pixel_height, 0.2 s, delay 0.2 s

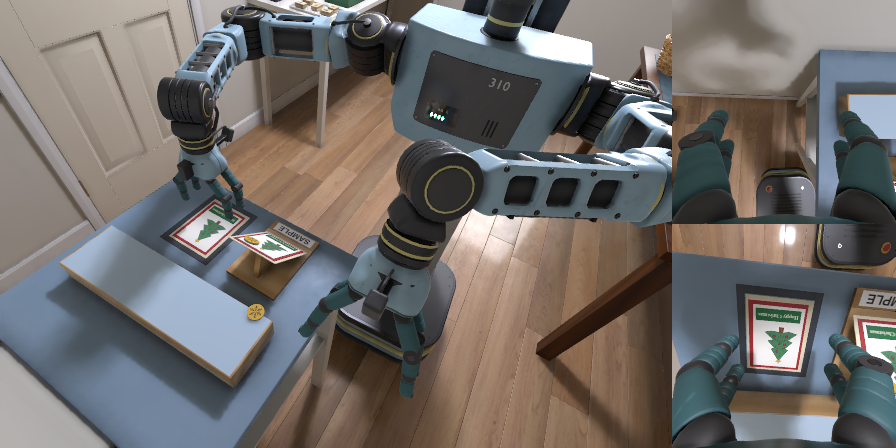R -214 519 510, 0 100 0, 91 0 -41, 94, tips 19 -55 131, 19 55 132, -19 55 131, -19 -54 131. L 66 403 161, -22 89 -40, -87 0 49, 112, tips 19 66 131, 19 -66 131, -19 -66 131, -19 67 131. Base. Camera 605, 7 75 66, 100 -9 0

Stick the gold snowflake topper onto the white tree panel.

R219213108500464500467t500520486i500483490m500480486r500521485 L360346202500500500500t500501500r500500500 B500500500
